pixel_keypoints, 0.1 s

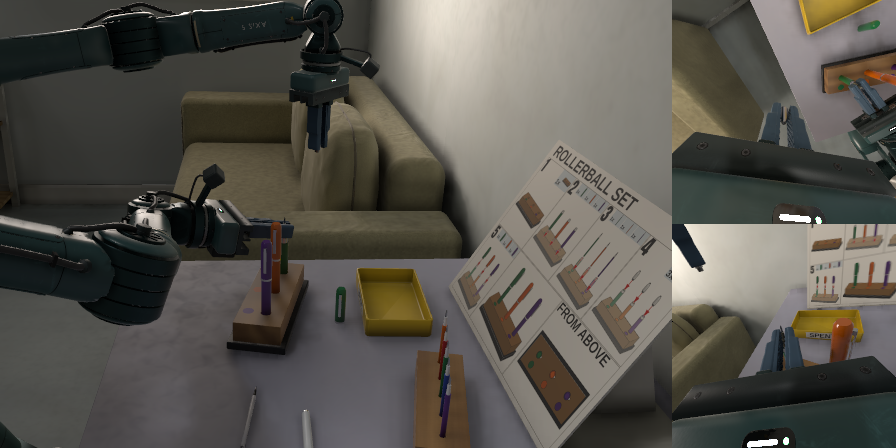R -82 8 1071, 88 5 48, 43 36 -83, 6. L -31 -141 1168, -5 92 38, -53 30 -79, 11. Base. Camera 548, 5 -92 -39

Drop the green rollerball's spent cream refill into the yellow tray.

R373496498443496500451507496 L484270500478377504484374497 B500500500
